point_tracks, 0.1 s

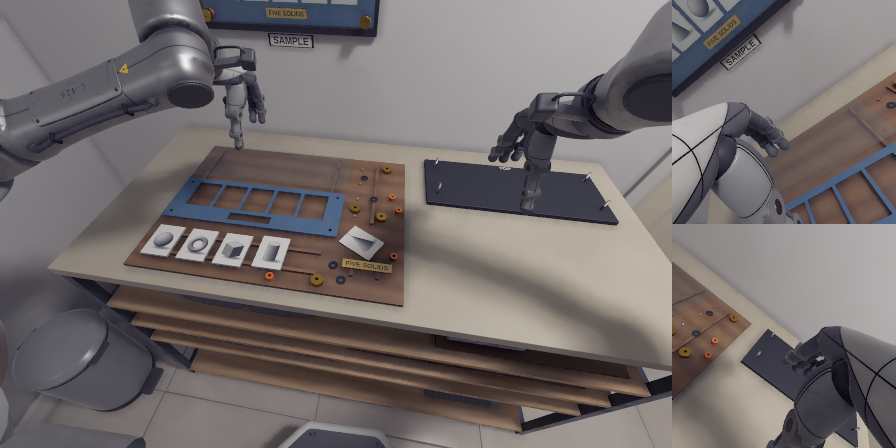R 271 -72 453, 0 67 74, 11 -74 66, 104, tips 9 -10 133, 25 112 135, 7 113 135, -11 113 131. L -168 -187 567, 0 66 75, -12 74 -66, 79, tips 11 -2 134, 26 -96 136, 6 -97 135, -11 -44 72. Base. Camera 516, 0 -67 -75
0: (552.0, 101.4, 0.363)
1: (521.7, 204.5, 0.412)
2: (498.5, 153.7, 0.494)
3: (0.009, -0.010, 0.133)
4: (0.025, 0.112, 0.135)
5: (0.007, 0.113, 0.135)
6: (-0.011, 0.113, 0.131)
10: (232.8, 60.4, 0.477)
11: (240.3, 141.0, 0.534)
12: (256.4, 114.5, 0.599)
13: (0.011, -0.002, 0.134)
14: (0.026, -0.096, 0.136)
15: (0.006, -0.097, 0.135)
16: (-0.011, -0.044, 0.072)
base: (0.000, 0.000, 0.000)

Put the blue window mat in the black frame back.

0: (551.8, 101.5, 0.363)
1: (521.6, 204.5, 0.412)
2: (498.5, 153.7, 0.494)
10: (230.3, 94.1, 0.500)
11: (238.7, 165.7, 0.561)
12: (252.8, 141.5, 0.617)
13: (0.012, -0.009, 0.134)
14: (0.026, -0.086, 0.136)
15: (0.006, -0.087, 0.135)
